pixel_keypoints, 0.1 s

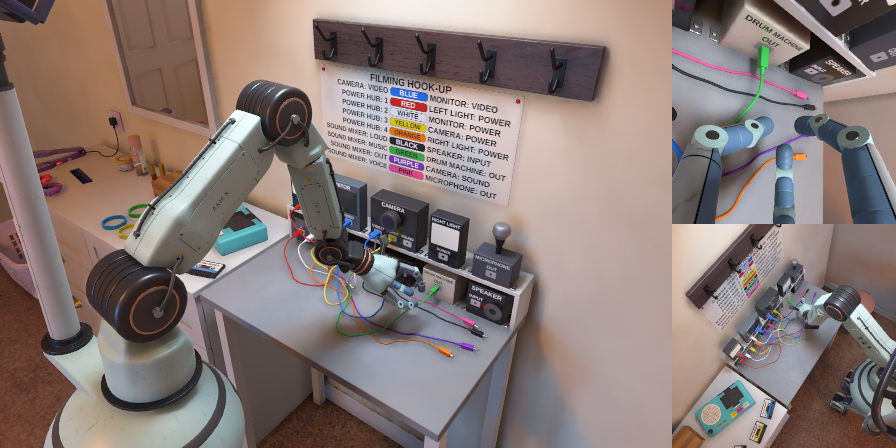R 185 167 1222, 78 49 39, 40 9 -91, 25, tips 0 -20 146, 18 10 146, -18 11 147. Base. Camera 863, -4 -86 -51

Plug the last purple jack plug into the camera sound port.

R550581496584618487592626484t500501500i499500500m500500500 B500500500
